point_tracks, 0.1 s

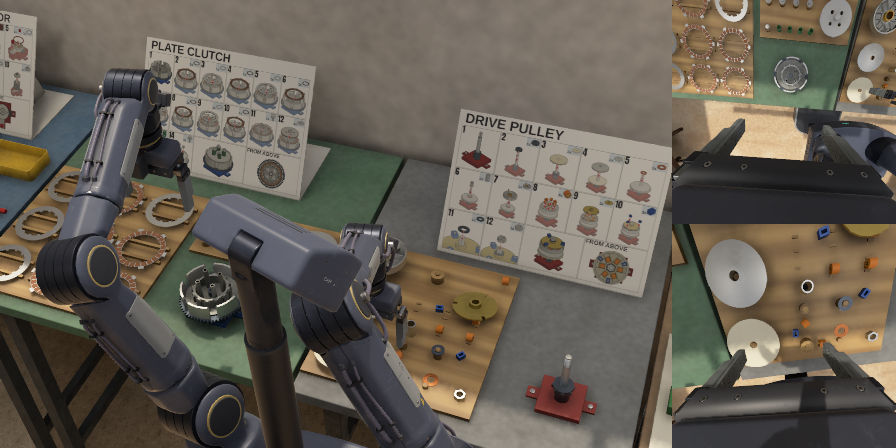R 62 193 1715, 7 72 69, 91 25 -35, 110. L -308 -48 1623, 6 72 69, 93 22 -30, 110. Base. Camera 1432, -6 -72 -70
0: (366.0, 284.6, 1.632)
1: (336.8, 318.8, 1.737)
2: (402.3, 339.1, 1.692)
10: (142.4, 140.9, 1.540)
11: (189.6, 202.9, 1.604)
12: (124.1, 187.3, 1.643)
base: (0.000, 0.000, 0.000)

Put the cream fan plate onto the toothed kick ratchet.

0: (344.3, 288.2, 1.656)
1: (316.1, 322.0, 1.760)
2: (380.7, 341.2, 1.718)
10: (142.4, 141.1, 1.540)
11: (189.6, 203.0, 1.604)
12: (124.1, 187.4, 1.643)
